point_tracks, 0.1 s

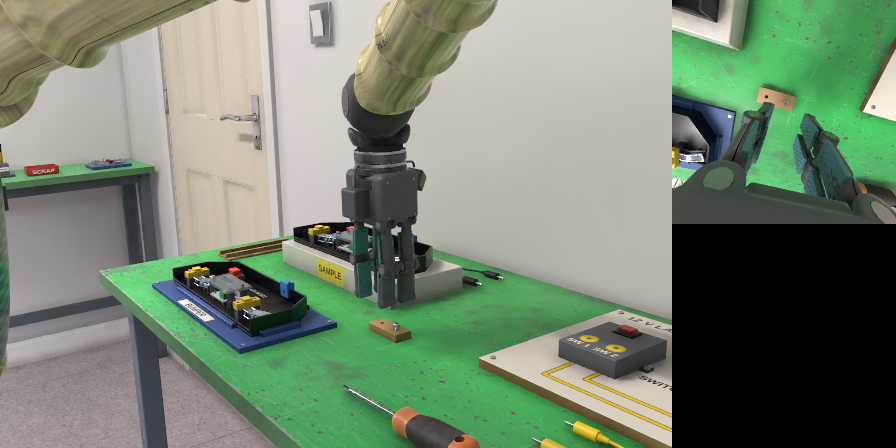R 61 77 874, 5 97 23, 53 17 -83, 38. Camera 350, -4 -97 -22
0: (380.3, 190.8, 0.847)
1: (370.3, 278.7, 0.898)
2: (397.1, 289.9, 0.850)

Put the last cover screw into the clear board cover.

0: (380.0, 190.7, 0.847)
1: (370.2, 278.7, 0.899)
2: (396.9, 289.8, 0.850)
